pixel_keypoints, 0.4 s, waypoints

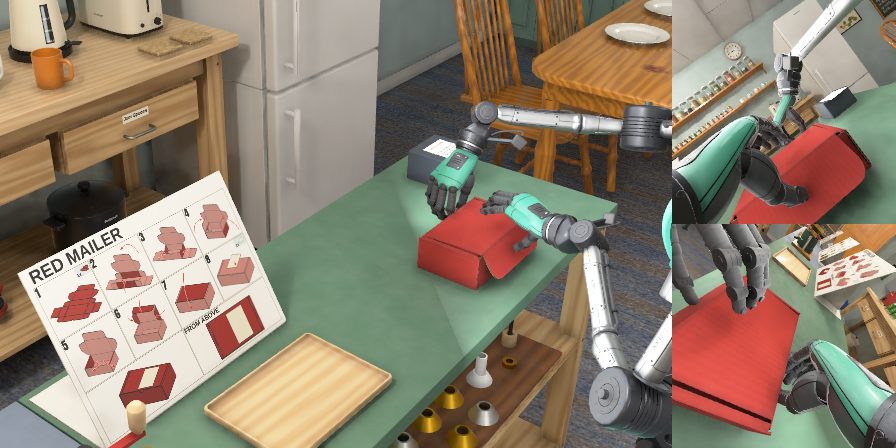R 251 -18 1896, -1 87 50, -67 37 -65, 11, tips 15 34 124, 21 59 125, 4 60 125, -12 60 122, -28 62 110. L 338 4 1778, -41 37 84, 44 88 -18, 73, tips 19 0 124, 21 -88 125, 4 -88 125, -12 -88 122, -28 -90 109. Base. Camera 1805, 1 -86 -50

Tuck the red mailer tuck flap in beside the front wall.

R622412499621483500612492498t500500500i501503501r500500500l500500500 L699452499674513499656467498t498484501m500500500r500500500l500501500 B500500500
